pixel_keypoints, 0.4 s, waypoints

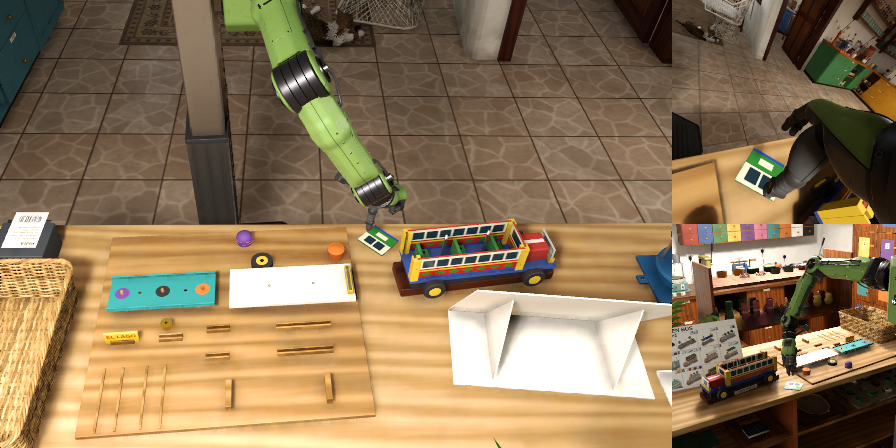R 111 -24 1535, -9 62 78, 64 -56 53, 84, tips 15 -2 124, 24 96 125, 6 96 126, -10 40 66. Base. Camera 1172, 4 -70 -72

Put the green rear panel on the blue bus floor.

R547453528529523521557489523t500500500i500500500m500500500r500500500 B500500500
